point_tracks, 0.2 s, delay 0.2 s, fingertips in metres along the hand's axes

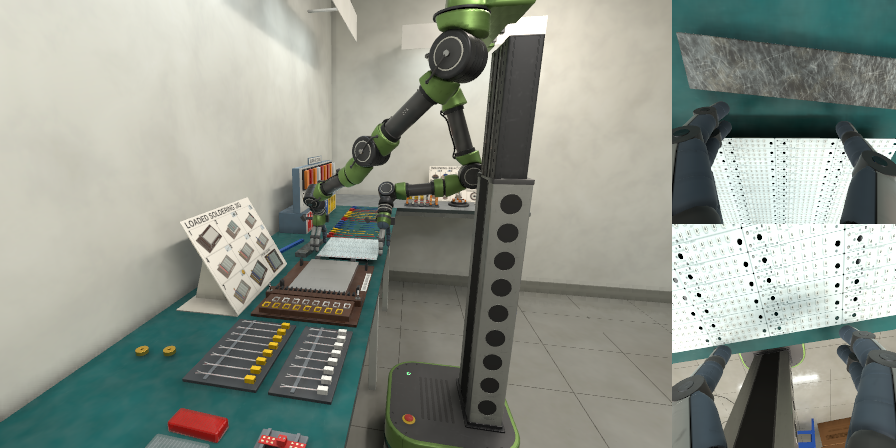R 200 99 1476, 0 97 23, 29 -23 93, 119, tips 0 -69 145, 12 67 147, -12 67 147. L -70 88 1528, 0 97 23, 28 -22 93, 118, tips 0 68 146, 12 -67 147, -12 -67 147. Base. Camera 481, 0 -97 -24
0: (383.0, 218.7, 1.448)
1: (379.4, 251.2, 1.411)
2: (384.7, 241.8, 1.541)
3 thumb: (0.000, -0.069, 0.145)
4 index: (0.012, 0.067, 0.147)
5 middle: (-0.012, 0.067, 0.147)
10: (318.7, 216.3, 1.500)
11: (324.0, 238.8, 1.593)
12: (313.7, 247.5, 1.464)
13 thumb: (0.000, 0.068, 0.146)
14 index: (0.012, -0.067, 0.147)
15 middle: (-0.012, -0.067, 0.147)
base: (0.000, 0.000, 0.000)

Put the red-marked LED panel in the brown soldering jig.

0: (382.4, 219.7, 1.449)
1: (378.7, 252.2, 1.413)
2: (384.0, 242.7, 1.542)
3 thumb: (0.000, -0.068, 0.145)
4 index: (0.012, 0.067, 0.146)
5 middle: (-0.012, 0.067, 0.146)
10: (319.6, 217.3, 1.500)
11: (324.8, 239.7, 1.593)
12: (314.6, 248.6, 1.464)
